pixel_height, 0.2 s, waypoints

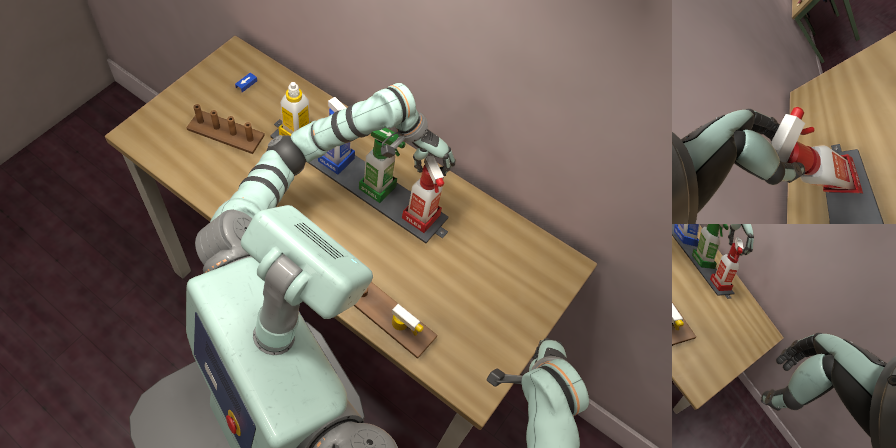R 343 1079 369, 0 100 0, 49 0 87, 40, tips 12 13 105, 20 65 106, 6 66 105. L 213 1179 860, 0 100 -1, -99 1 16, 32, tips 14 -17 104, 20 -61 105, 5 -62 105. Base. Camera 1385, 0 85 52, 100 0 0

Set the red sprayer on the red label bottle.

R536370307500500500501t500500500i500500500m500500500 L430168208500500500503t500501500i500498500m500498500
